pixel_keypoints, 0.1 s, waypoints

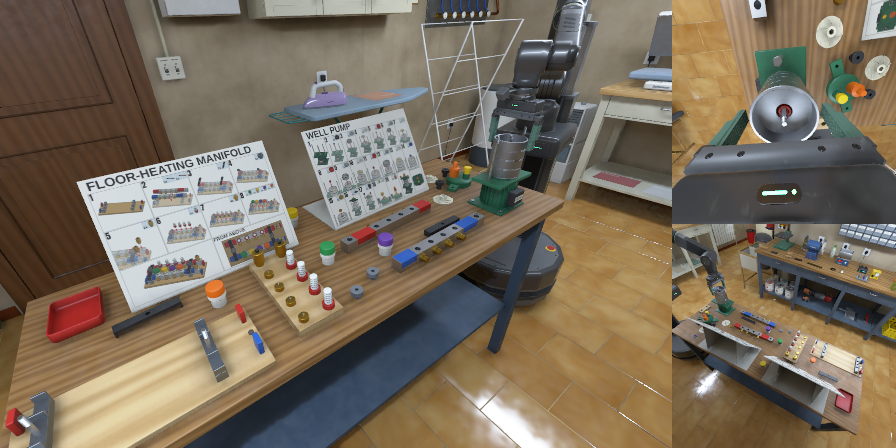R 516 -243 944, 4 85 53, -57 -41 71, 107. Base. Camera 1297, -4 -85 -52

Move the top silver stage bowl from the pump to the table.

R683312500684380523661372480
